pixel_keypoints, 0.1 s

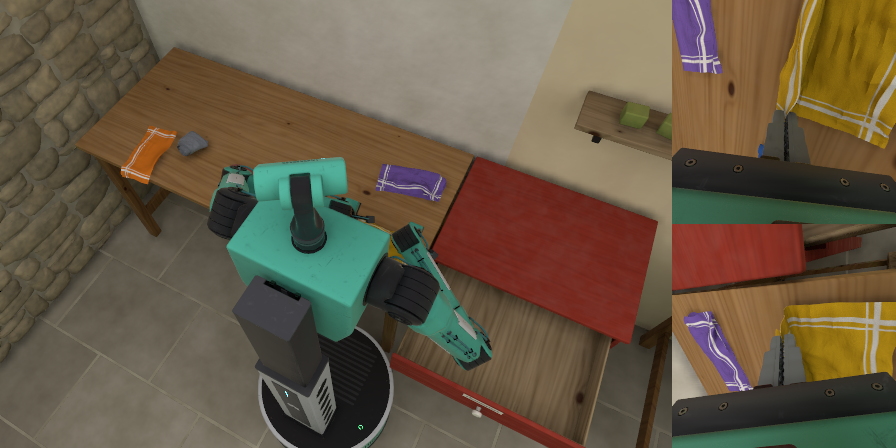R 272 57 1705, 27 6 96, -38 92 5, 2. L 68 -24 1766, 28 6 96, -37 93 5, 2. Base. Camera 2385, -4 -52 -85

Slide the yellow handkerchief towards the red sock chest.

R568536500576526499572539500 L505499500515499500516494499 B500500500
